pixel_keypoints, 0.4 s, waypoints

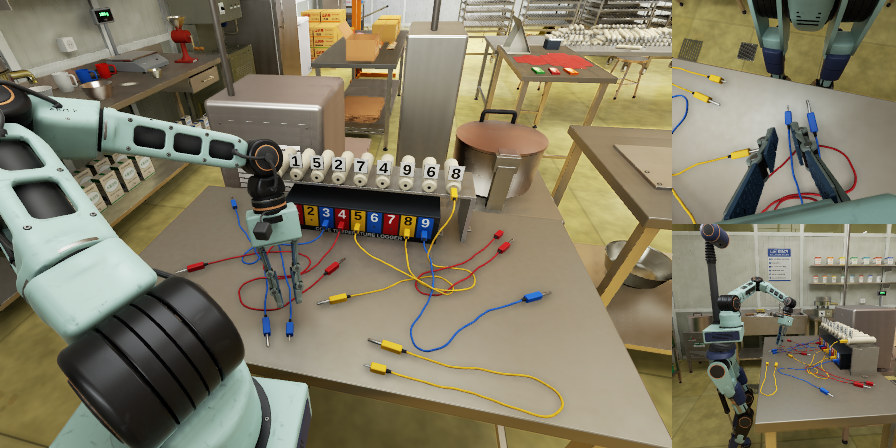R -99 144 700, 14 94 30, -96 20 -19, 25. Base. Camera 1465, -3 -80 -60

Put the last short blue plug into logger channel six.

R443532478462614472440617482 B500500500
